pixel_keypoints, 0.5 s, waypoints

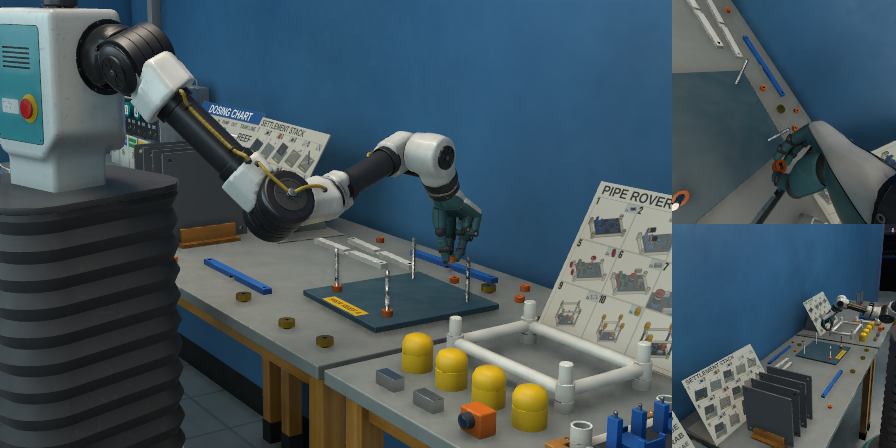R 216 58 1933, 0 99 12, 56 -10 82, 13, tips 15 31 125, 25 58 126, 6 60 125, -10 42 56, -22 42 51. Base. Camera 615, 0 -98 -22

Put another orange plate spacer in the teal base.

R631426523625517532633516524t501513496i497492497m500494498r500500500l501499500 B500500500
